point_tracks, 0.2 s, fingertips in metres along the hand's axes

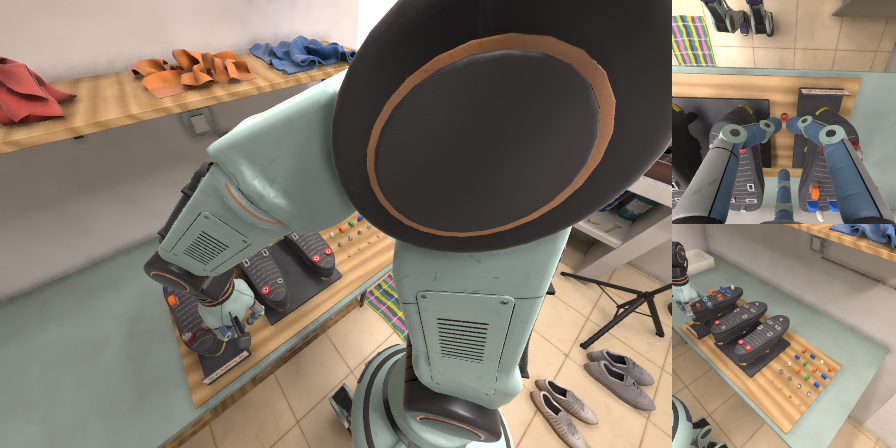R -205 216 499, 0 67 74, -99 12 -10, 54, tips 0 -11 147, 10 6 147, -71 41 147. Base. Camera 714, 0 -67 -75
0: (222.9, 297.3, 0.410)
1: (259.9, 317.4, 0.503)
2: (225.8, 322.8, 0.496)
3 thumb: (0.000, -0.011, 0.147)
4 index: (0.010, 0.006, 0.147)
5 middle: (-0.071, 0.041, 0.147)
base: (0.000, 0.000, 0.000)

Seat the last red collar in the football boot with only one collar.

0: (225.1, 298.9, 0.417)
1: (260.7, 318.3, 0.510)
2: (227.1, 323.8, 0.502)
3 thumb: (0.000, -0.011, 0.146)
